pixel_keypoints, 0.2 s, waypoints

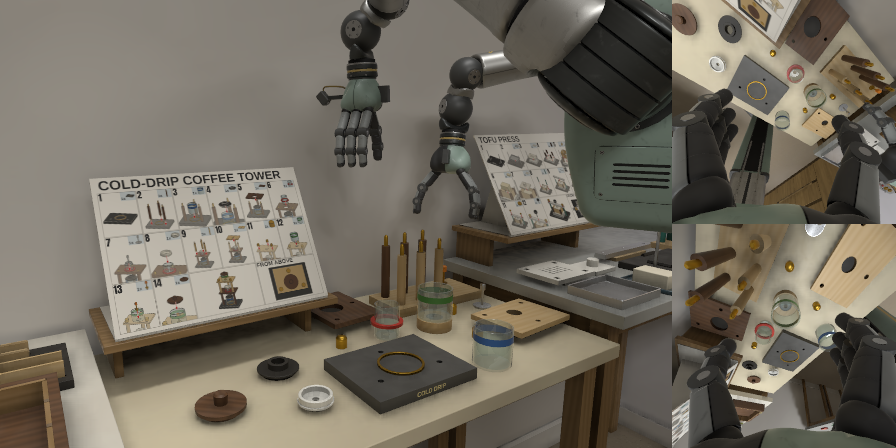R 255 -34 1183, -9 100 2, 90 10 -42, 115, tips 0 -67 146, 23 65 147, 0 65 147, -23 65 147. L 58 -136 1013, 5 98 20, 44 -20 88, 115, tips 0 67 145, 23 -65 147, 0 -65 147, -23 -65 147. Base. Camera 466, -1 -98 -20

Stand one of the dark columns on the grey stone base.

R603408536576479531624484551t500508499i500490499m500490499r500490499 L512325465523415464508426469t500492500i500510500m500510500r500510500 B500500500
